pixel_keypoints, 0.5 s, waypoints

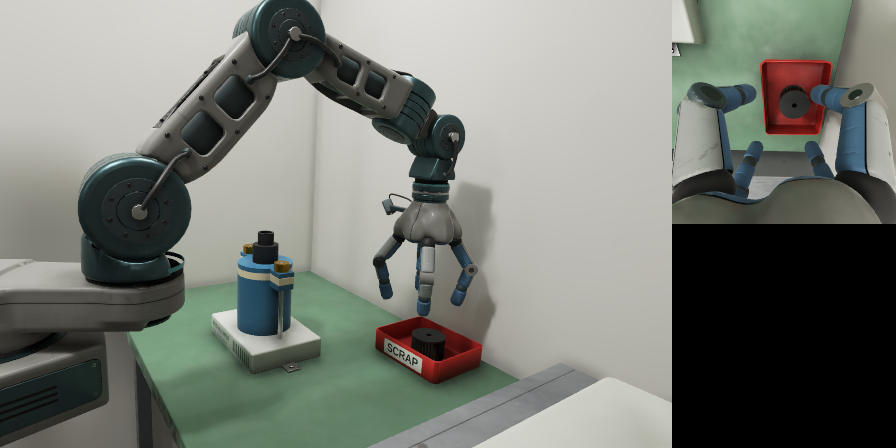R 147 117 763, -4 98 19, 99 7 -14, 96, tips 0 -58 158, 57 0 158, 0 57 158, -57 0 158. Base. Camera 375, 5 -98 -19

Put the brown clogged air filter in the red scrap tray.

R573438462528542464607552461t500494500i508500500m500507500r493500500 B500500500
